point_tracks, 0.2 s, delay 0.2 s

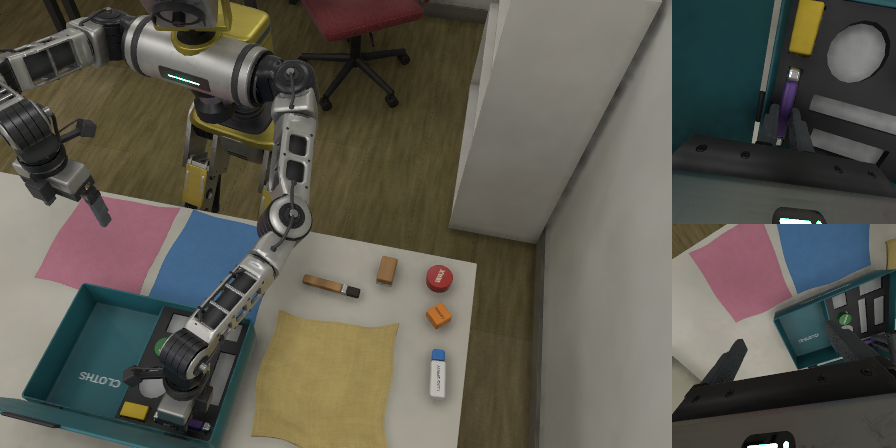R -461 -28 1020, 0 57 82, 92 32 -22, 110. L -272 351 1033, -18 72 67, 21 -64 74, 15. Base. Camera 1132, 0 -57 -82
0: (47.0, 162.9, 0.922)
1: (45.5, 195.8, 1.035)
2: (105.6, 218.8, 1.006)
10: (183.7, 383.5, 0.952)
11: (187.2, 410.2, 1.046)
12: (179.2, 427.6, 1.020)
base: (0.000, 0.000, 0.000)

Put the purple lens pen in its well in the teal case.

0: (46.8, 162.9, 0.922)
1: (45.3, 195.9, 1.035)
2: (105.4, 218.9, 1.006)
10: (184.1, 383.9, 0.955)
11: (187.0, 411.7, 1.047)
12: (180.1, 426.8, 1.024)
